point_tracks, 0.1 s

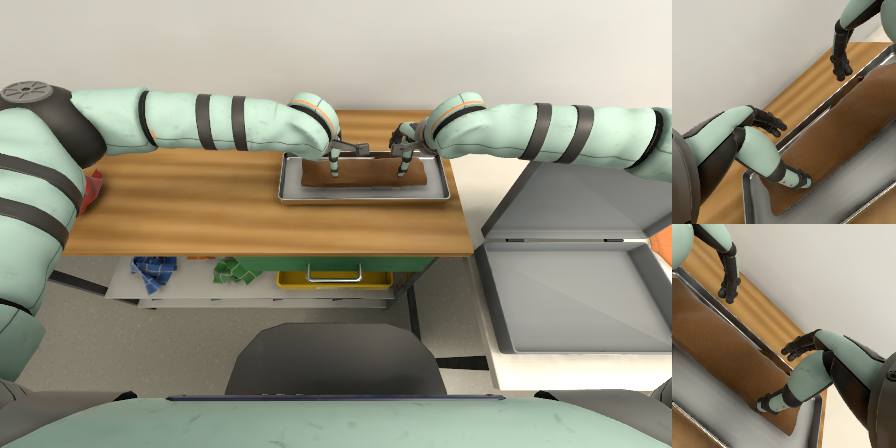R 133 -144 570, -14 46 88, -7 -89 45, 68, tips 13 -1 104, 18 80 106, 3 79 105. L 0 -144 570, 14 45 88, -4 89 -45, 68, tips 13 1 105, 18 -80 106, 3 -79 106. Base. Head 0 55. Camera 1354, 0 -47 -88
0: (419.6, 111.2, 0.465)
1: (399.9, 173.3, 0.550)
2: (392.9, 142.0, 0.590)
3: (0.013, -0.001, 0.104)
4: (0.018, 0.080, 0.106)
5: (0.003, 0.079, 0.105)
10: (325.4, 111.2, 0.464)
11: (334.3, 173.2, 0.550)
12: (335.9, 141.6, 0.590)
13: (0.013, 0.001, 0.105)
14: (0.018, -0.080, 0.106)
15: (0.003, -0.079, 0.106)
base: (0.000, 0.000, 0.000)
head: (-0.002, 0.960)

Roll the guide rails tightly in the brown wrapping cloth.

0: (417.7, 118.1, 0.475)
1: (398.5, 178.2, 0.561)
2: (391.7, 146.2, 0.601)
3: (0.013, -0.002, 0.104)
5: (0.003, 0.080, 0.105)
10: (325.4, 118.1, 0.475)
11: (334.2, 177.9, 0.561)
12: (335.7, 145.9, 0.602)
13: (0.013, 0.002, 0.105)
15: (0.003, -0.080, 0.106)
head: (-0.004, 0.960)
